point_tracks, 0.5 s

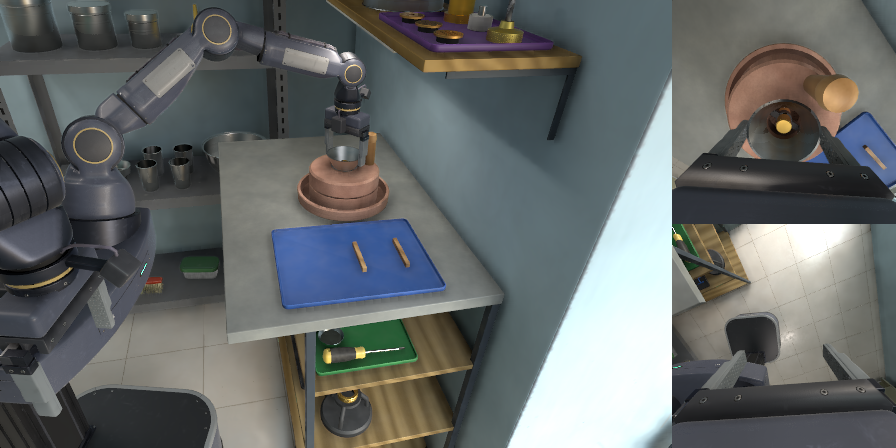R -291 151 514, -4 83 56, -5 56 -83, 110. L 24 -183 1208, -4 83 56, 79 37 -50, 97. Camera 653, 3 -83 -56
0: (43.1, 275.4, 0.447)
1: (104.4, 315.2, 0.568)
2: (43.6, 408.3, 0.460)
10: (346.4, 110.4, 1.141)
11: (362.1, 160.8, 1.179)
12: (327.0, 147.8, 1.237)

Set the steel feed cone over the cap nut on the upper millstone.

0: (42.6, 275.6, 0.447)
1: (104.2, 315.3, 0.568)
2: (43.3, 408.5, 0.460)
10: (345.9, 112.0, 1.143)
11: (363.8, 163.0, 1.177)
12: (324.9, 148.8, 1.242)
